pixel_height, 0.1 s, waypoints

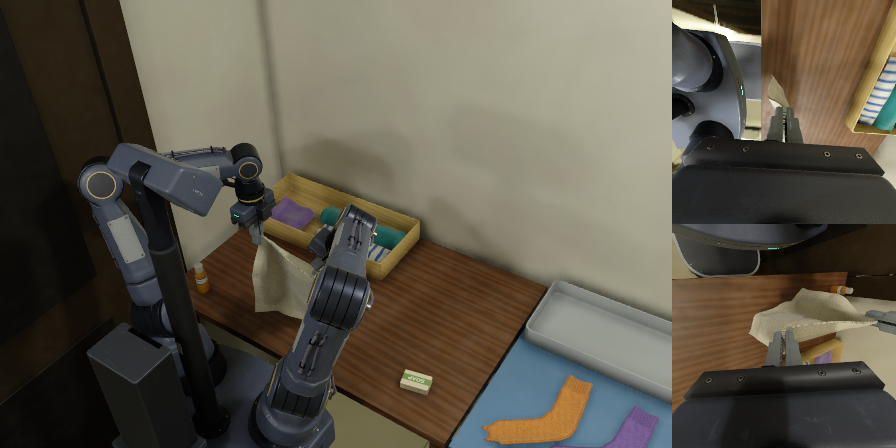R -96 1111 1207, -41 86 29, -73 -50 46, 4. L -247 1087 1313, 1 100 -1, 57 0 82, 3. Base. Camera 1376, -3 63 78, 100 5 0

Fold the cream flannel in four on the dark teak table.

R319278232514488507499 L268230318504500506497 B500500500
